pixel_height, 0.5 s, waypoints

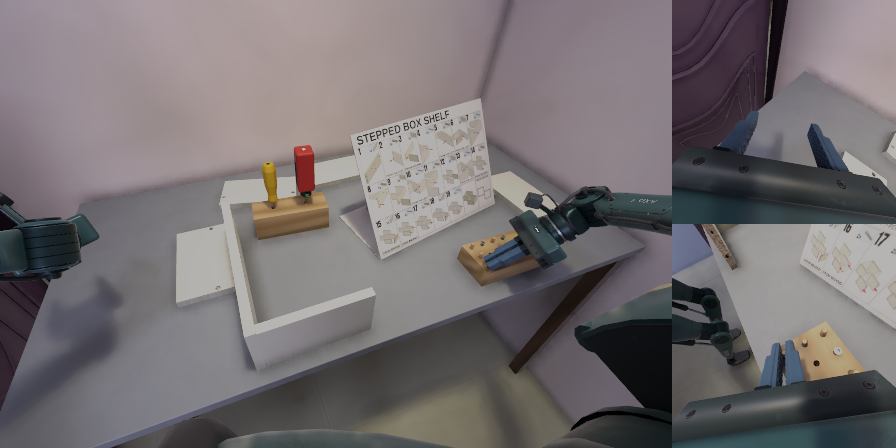R 338 514 450, -70 71 -3, -4 0 100, 6. L -505 401 397, -64 53 56, 66 0 75, 70. Base. Head -22 42. Camera 579, 0 67 74, 100 0 0

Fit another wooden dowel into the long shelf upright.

R499244115499500500494 L055241177500500500500 B500500500
